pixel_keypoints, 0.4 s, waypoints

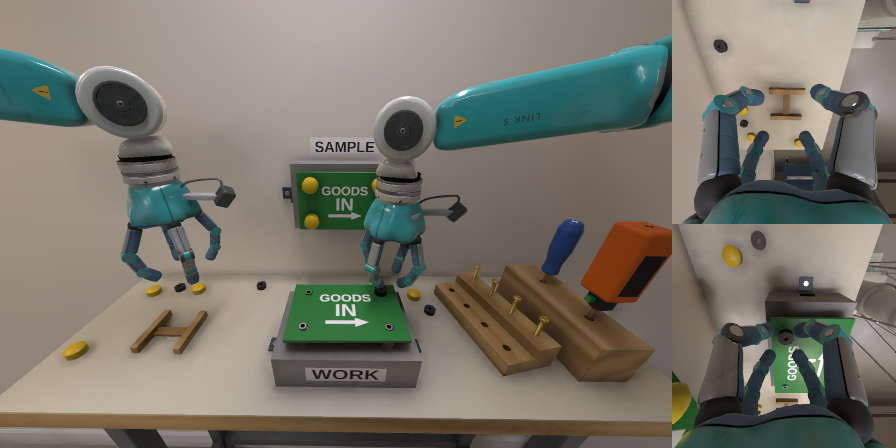R 84 80 361, 0 91 42, -70 30 -65, 33, tips 0 -23 123, 23 0 123, 0 23 123, -23 0 123. L -235 59 345, 0 91 42, 70 30 -65, 67, tips 0 45 123, 37 0 124, 0 -36 123, -36 0 123. Base. Head 0 25. Camera 347, 0 -91 -42

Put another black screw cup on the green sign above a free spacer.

R603501618595580607584604600t500501500i500500500m500500500r500500500 L389468798408563802396544723t500482499i487500499m500511499r511500499 B500500500 E500500
